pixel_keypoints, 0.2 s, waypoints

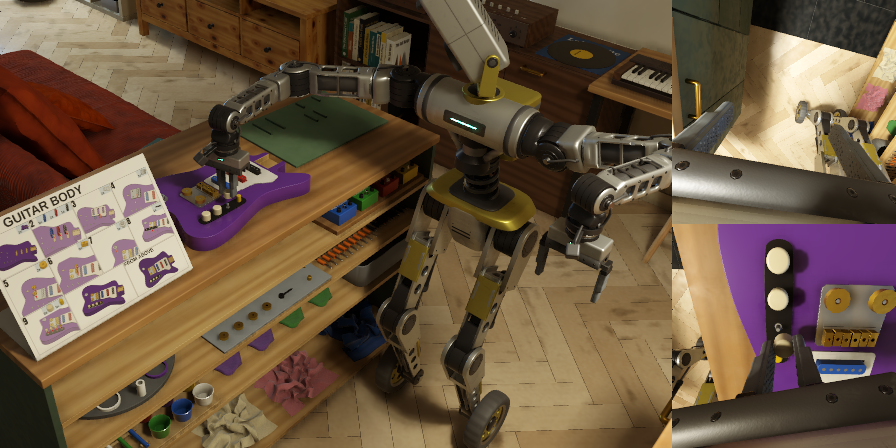R -280 -87 1963, -4 80 59, -89 -29 34, 22. L 457 114 1497, -4 81 59, -76 -41 51, 110. Base. Camera 1189, 4 -81 -59

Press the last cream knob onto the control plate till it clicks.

R389394495394455497387451494 L744512500 B500500500
